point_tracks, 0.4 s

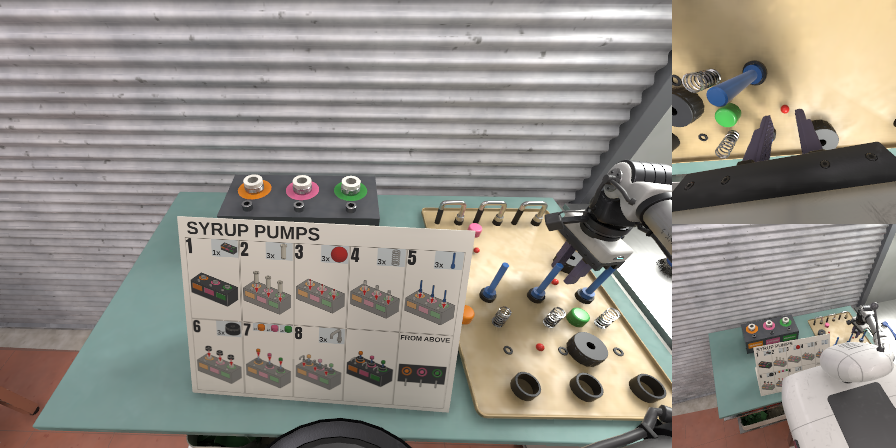R 473 97 644, 0 72 69, -12 -69 72, 30. Base. Camera 567, 0 -72 -69
0: (598.2, 228.6, 0.561)
1: (572.4, 279.7, 0.626)
2: (556.6, 260.3, 0.662)
base: (0.000, 0.000, 0.000)

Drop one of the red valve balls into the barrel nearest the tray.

0: (588.5, 238.6, 0.581)
1: (564.5, 287.1, 0.646)
2: (549.7, 267.9, 0.682)
